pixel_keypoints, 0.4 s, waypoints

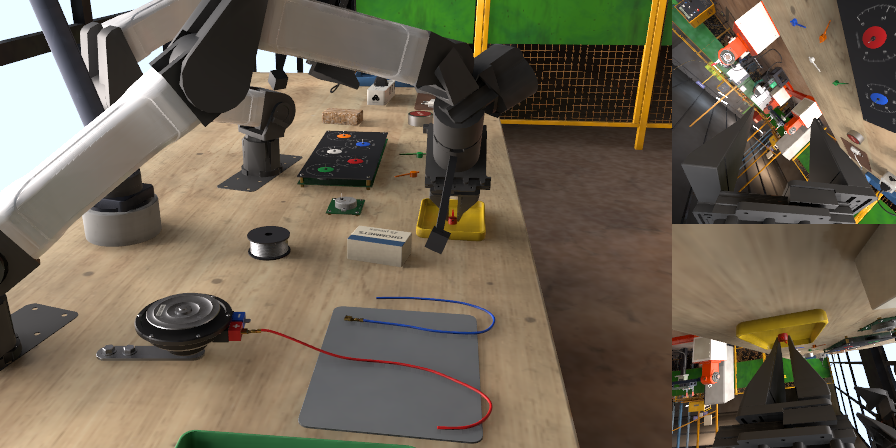R 157 -13 927, 13 40 91, -99 -4 15, 11. L 38 -243 1109, 91 39 15, -27 28 92, 75. Camera 369, -1 -92 -38

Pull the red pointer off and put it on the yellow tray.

R618426502623488502608487501
